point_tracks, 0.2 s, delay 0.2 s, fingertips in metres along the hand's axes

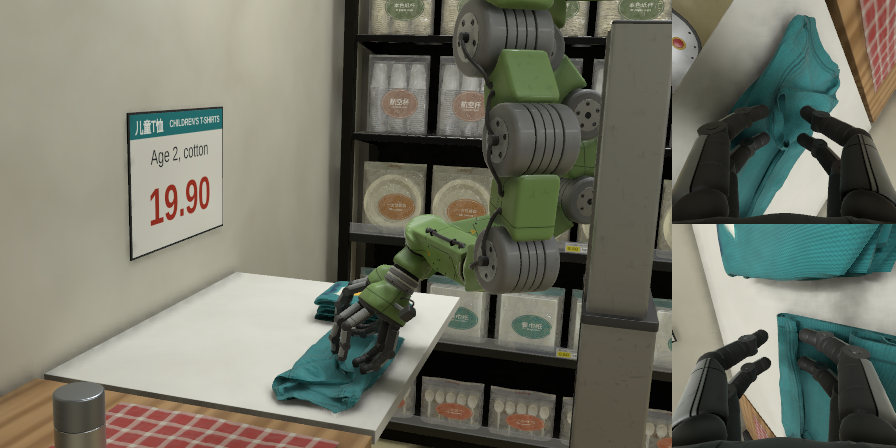R 31 198 1615, -70 62 35, 64 76 -7, 34, tips 18 -25 147, 18 25 147, -18 24 147, -18 -24 147. L 27 239 1394, -55 83 -3, -76 -52 -39, 34, tips 18 25 147, 18 -25 146, -18 -25 147, -18 24 146. Base. Camera 544, 3 -98 -19
0: (391.6, 283.6, 1.573)
1: (341.5, 308.1, 1.617)
2: (358.1, 328.0, 1.613)
3 thumb: (0.018, -0.025, 0.147)
4 index: (0.018, 0.025, 0.147)
5 middle: (-0.018, 0.024, 0.147)
6 ring: (-0.018, -0.024, 0.147)
10: (387.0, 300.2, 1.397)
11: (338.8, 349.3, 1.383)
12: (361.5, 362.9, 1.404)
13 thumb: (0.018, 0.025, 0.147)
14 index: (0.018, -0.025, 0.146)
15 middle: (-0.018, -0.025, 0.147)
16 ring: (-0.018, 0.024, 0.146)
base: (0.000, 0.000, 0.000)

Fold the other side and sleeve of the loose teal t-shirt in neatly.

0: (391.4, 282.2, 1.572)
1: (341.5, 307.1, 1.616)
2: (358.7, 327.1, 1.612)
4 index: (0.018, 0.026, 0.147)
5 middle: (-0.018, 0.025, 0.146)
6 ring: (-0.018, -0.025, 0.146)
10: (386.6, 299.0, 1.397)
11: (338.2, 348.0, 1.383)
12: (361.5, 361.9, 1.404)
14 index: (0.018, -0.026, 0.146)
15 middle: (-0.018, -0.026, 0.147)
16 ring: (-0.018, 0.025, 0.146)
